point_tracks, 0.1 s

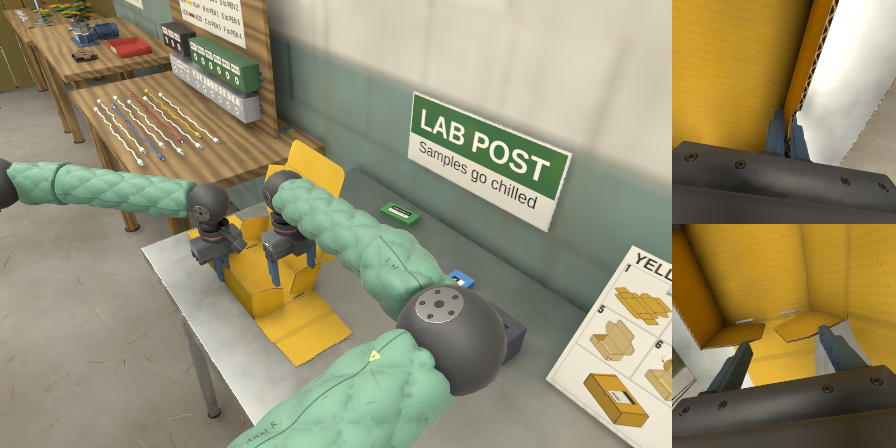R -94 105 1038, 2 80 59, 79 -38 49, 83. L -272 123 1126, 1 81 59, -79 36 -49, 3. Base. Camera 787, -1 -81 -59
0: (288.4, 227.1, 0.966)
1: (273.2, 280.4, 1.013)
2: (311.7, 260.4, 1.063)
10: (214.6, 234.4, 1.055)
11: (218.3, 275.8, 1.120)
12: (226.9, 271.9, 1.131)
base: (0.000, 0.000, 0.000)

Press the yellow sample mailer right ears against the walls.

0: (281.7, 232.4, 0.964)
1: (266.6, 285.4, 1.009)
2: (304.2, 266.5, 1.059)
10: (215.7, 237.1, 1.061)
11: (219.8, 278.0, 1.126)
12: (227.2, 274.5, 1.136)
